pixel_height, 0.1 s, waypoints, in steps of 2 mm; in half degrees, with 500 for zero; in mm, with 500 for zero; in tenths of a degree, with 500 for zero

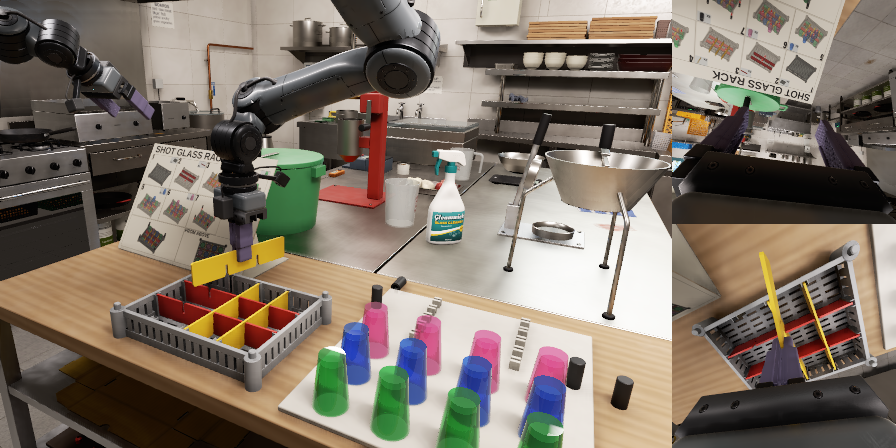R -167 321 800, 1 100 0, 74 -1 -67, 3. L -475 91 1096, 30 64 71, -92 0 38, 94. Base. Camera 1307, 1 31 95, 100 -3 0

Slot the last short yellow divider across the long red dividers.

R207253492500475500497 L129110608500500500500 B500500500
